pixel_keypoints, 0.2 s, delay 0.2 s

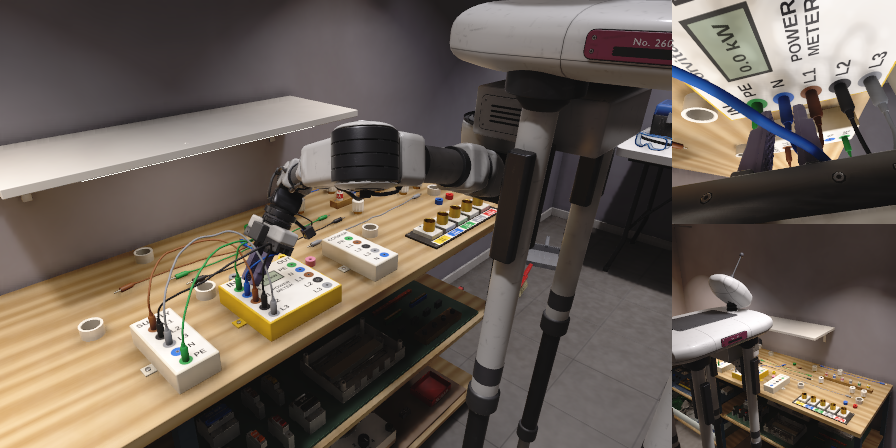R -175 111 989, -41 91 0, 69 31 -65, 19. Base. Camera 611, 0 -90 -43

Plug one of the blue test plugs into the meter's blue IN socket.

R460474524429541536444554540 B500500500
